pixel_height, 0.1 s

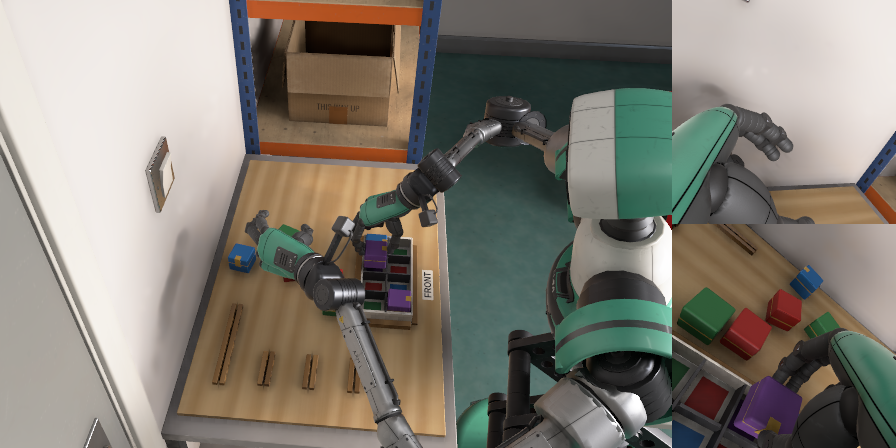R 87 934 897, 0 100 0, -100 0 8, 40, tips 15 18 124, 24 73 125, 7 73 125, -10 43 56, -22 42 51. L -86 806 830, 0 39 92, 97 22 -9, 60, tips 15 -9 125, 24 -84 126, 7 -84 126, -10 -40 66, -22 -40 59. Base. Camera 1016, 1 70 72, 100 -1 0

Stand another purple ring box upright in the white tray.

R374253064500500500485t500511498i500494499m500495499r500500500l501499501 L283224210t500500500i500500500m500500500r500500500l500500500 B500500500
